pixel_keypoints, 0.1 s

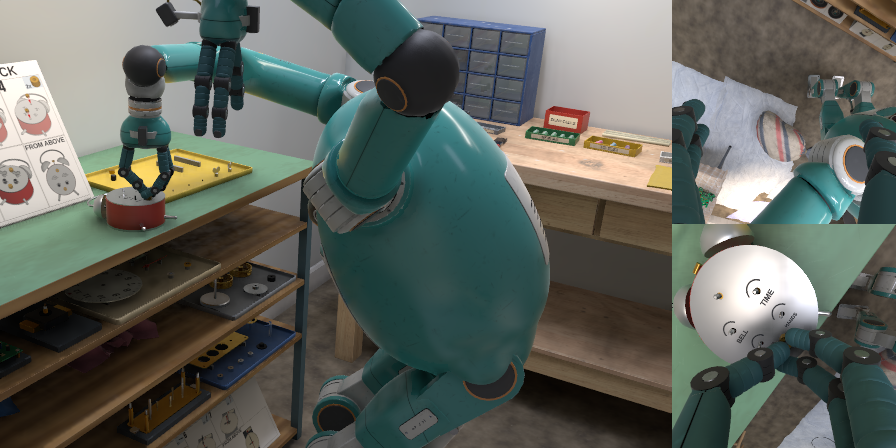R -354 -61 1475, -7 93 36, 99 3 10, 0, tips 0 -4 142, 12 9 145, -12 -1 142. L -143 -144 1005, -6 93 36, 11 -35 93, 126, tips 0 75 145, 12 -74 147, -12 -74 147. Base. Camera 559, 6 -93 -36

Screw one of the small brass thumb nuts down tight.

R310364502306456502317457502t500524483i500475487m500484490 L388187500 B500500500
